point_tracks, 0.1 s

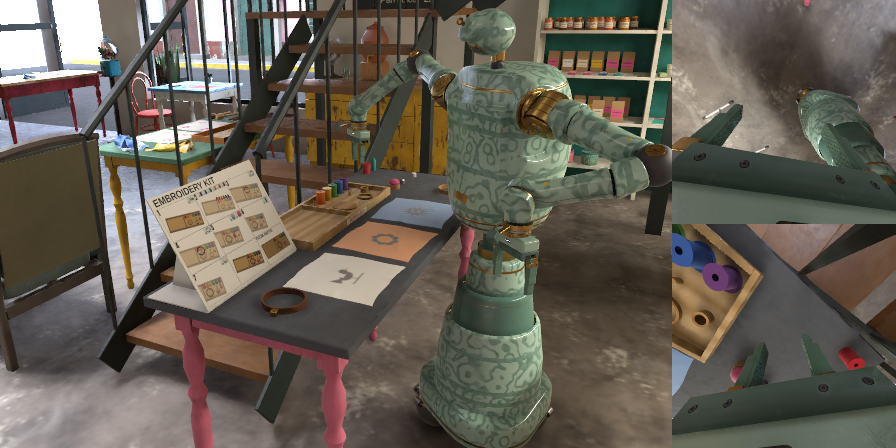R 90 -263 2371, 1 94 35, -44 -31 84, 47. L 429 135 1431, 2 94 35, -37 -32 88, 110. Base. Camera 1520, -2 -94 -35
0: (357.3, 128.3, 2.329)
1: (361.2, 159.7, 2.342)
2: (353.4, 156.0, 2.399)
10: (515.7, 232.6, 1.390)
11: (495.2, 268.3, 1.488)
12: (528.8, 289.6, 1.374)
base: (0.000, 0.000, 0.000)

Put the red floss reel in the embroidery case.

0: (359.7, 126.2, 2.370)
1: (362.8, 157.1, 2.382)
2: (356.5, 153.5, 2.442)
10: (515.7, 232.6, 1.390)
11: (495.1, 268.3, 1.488)
12: (528.8, 289.6, 1.374)
